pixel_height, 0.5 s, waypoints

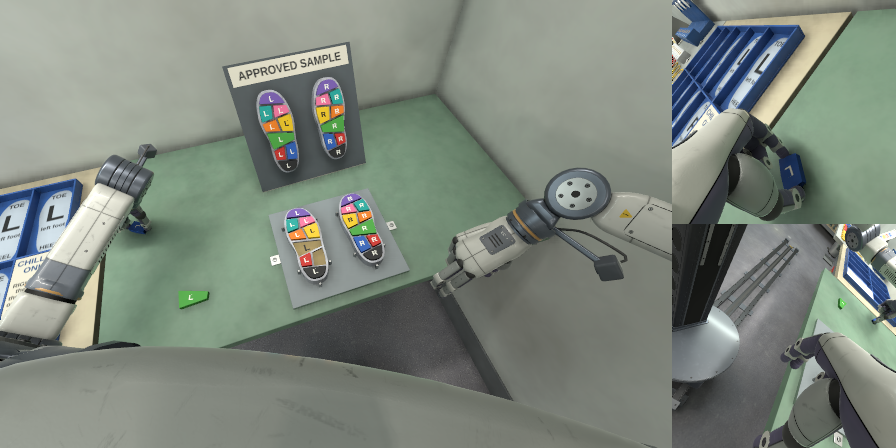R 239 518 209, -1 100 0, -94 -1 -33, 86, tips 15 -4 124, 24 98 126, 6 98 126, -10 40 66, -22 39 60. L -486 609 385, 0 100 0, 100 0 -9, 21, tips 15 -21 125, 15 -70 126, 6 -43 73, -10 -40 65, -21 -39 59. Base. Head 10 57. Camera 625, 0 84 54, 100 0 0

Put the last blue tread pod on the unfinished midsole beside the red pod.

R464279107500500500501t500499500i500500500m500501500r500500500l501501499 L131221033500501500484t501486497i501512497m500500495r500500496l500500495 B500500500
